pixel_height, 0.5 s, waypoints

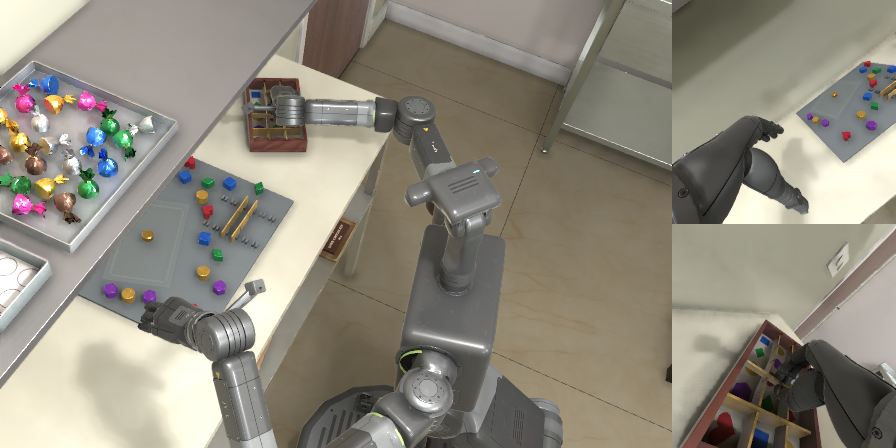R 35 1451 1531, -3 96 27, -9 -27 96, 1, tips 15 38 124, 24 54 125, 6 53 125, -10 40 65, -21 39 59. L -110 1228 716, -1 98 18, 83 11 -54, 96, tips 15 12 123, 21 -106 124, 4 -106 125, -13 -107 122, -28 -104 102. Base. Camera 1495, 11 77 62, 99 -13 0

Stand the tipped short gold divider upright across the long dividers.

R276113045479500498499t501511497i499493497m500493497r500500494l501500496 L182330267 B500500500
